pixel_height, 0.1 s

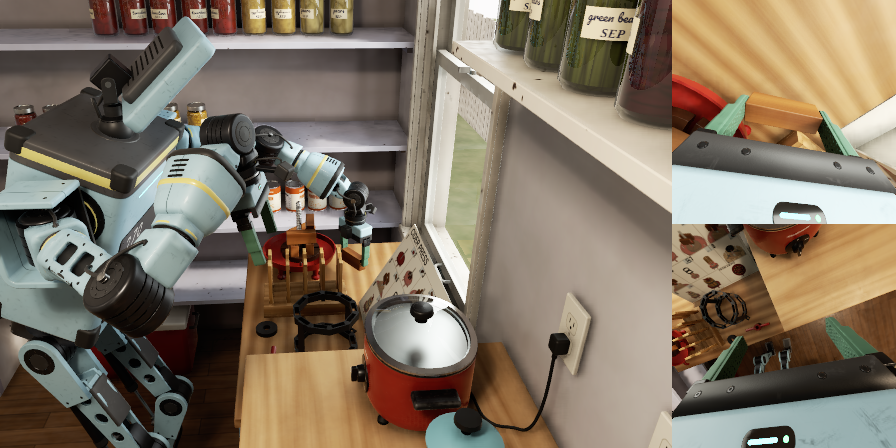R -125 514 924, 26 97 -2, -8 0 -100, 110. L 68 928 1580, 0 100 -2, 60 -2 -80, 93. Base. Camera 1004, 0 46 89, 100 -1 0

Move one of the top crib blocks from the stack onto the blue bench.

R264241490 L355262048501501500489 B500500500
